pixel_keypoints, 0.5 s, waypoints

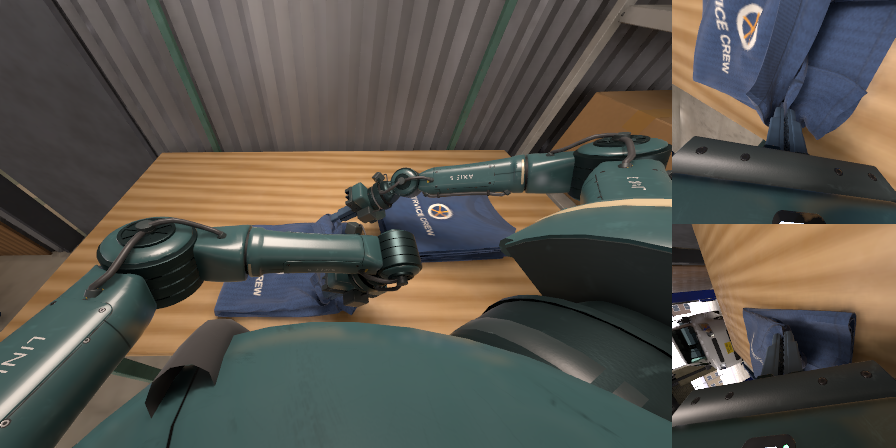R 1 -15 622, -76 36 53, 65 41 64, 3. L -12 147 485, -49 48 73, 87 25 42, 3. Base. Head -26 49. Camera 1322, 0 -66 -75

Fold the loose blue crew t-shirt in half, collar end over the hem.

R540469522502493527505497518 L529583535505609533492607529 B500500500
